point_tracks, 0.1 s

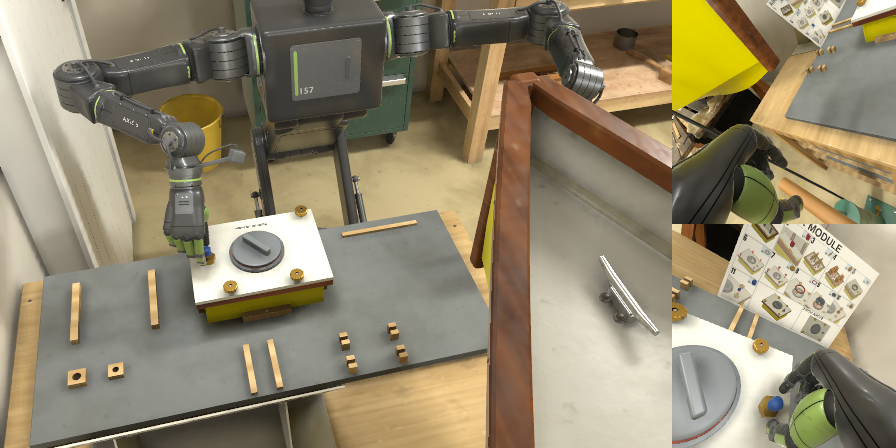R -261 52 1294, 6 67 74, -2 74 -67, 20, tips 15 22 124, 16 71 126, 6 44 74, -10 41 63, -22 39 59. L 435 -81 1377, -1 72 70, 38 -64 67, 22, tips 15 -21 124, 15 -73 125, 7 -43 74, -10 -40 66, -21 -39 60. Base. Camera 1095, 1 -71 -70
0: (189.0, 207.5, 1.205)
1: (204.0, 241.9, 1.307)
2: (200.9, 257.5, 1.280)
3: (0.015, 0.022, 0.124)
4: (0.016, 0.071, 0.126)
5: (0.006, 0.044, 0.074)
6: (-0.010, 0.041, 0.063)
7: (-0.022, 0.039, 0.059)
10: (556.4, 138.0, 1.294)
11: (544.0, 178.3, 1.391)
12: (540.6, 190.4, 1.363)
13: (0.015, -0.021, 0.124)
14: (0.015, -0.073, 0.125)
15: (0.007, -0.043, 0.074)
16: (-0.010, -0.040, 0.066)
17: (-0.021, -0.039, 0.060)
base: (0.000, 0.000, 0.000)

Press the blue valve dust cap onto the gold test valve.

0: (188.8, 205.2, 1.201)
1: (203.7, 240.2, 1.302)
2: (200.8, 254.9, 1.277)
3: (0.015, 0.024, 0.124)
4: (0.015, 0.070, 0.126)
6: (-0.010, 0.041, 0.065)
7: (-0.021, 0.039, 0.059)
10: (556.1, 138.1, 1.294)
11: (543.8, 178.3, 1.391)
12: (540.5, 190.3, 1.363)
13: (0.015, -0.020, 0.124)
16: (-0.010, -0.041, 0.065)
